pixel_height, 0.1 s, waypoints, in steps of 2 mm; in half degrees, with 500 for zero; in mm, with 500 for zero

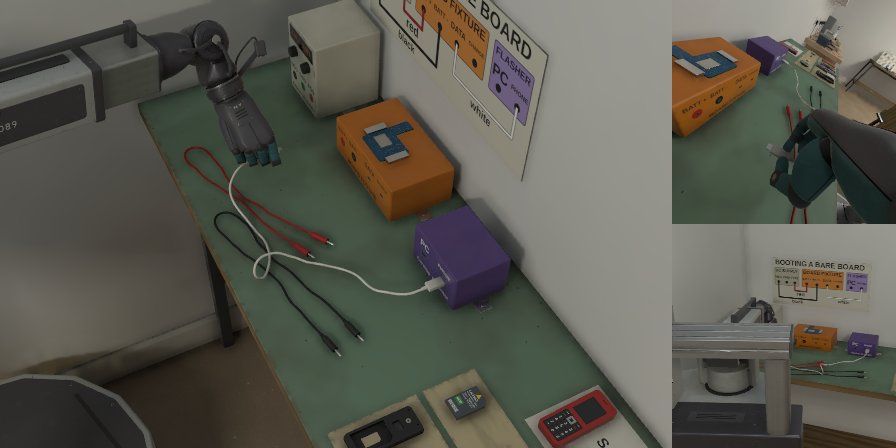R -131 1080 1109, 15 98 15, 47 6 -88, 0, tips 18 36 104, 19 59 104, 7 33 76, -8 29 69, -17 31 61. Camera 1994, -1 75 66, 100 1 0

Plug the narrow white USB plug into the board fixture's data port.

R311175453501504497500t499505497i501493496m500500494r500500495l501500497
